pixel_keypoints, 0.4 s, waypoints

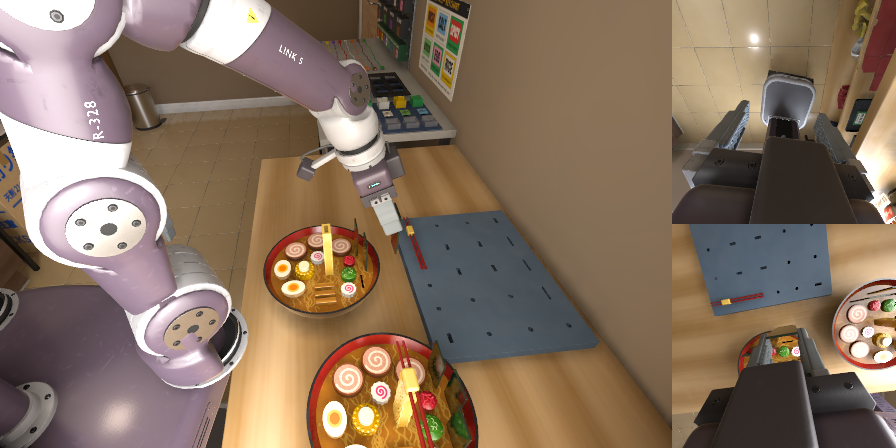R 87 -13 542, 38 66 64, 10 66 -74, 39. L -428 20 749, 3 75 67, 99 4 -9, 94. Base. Camera 594, -3 -74 -67

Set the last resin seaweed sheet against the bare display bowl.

R491421531517489520520518536 L287448499336513499289510499 B500500500
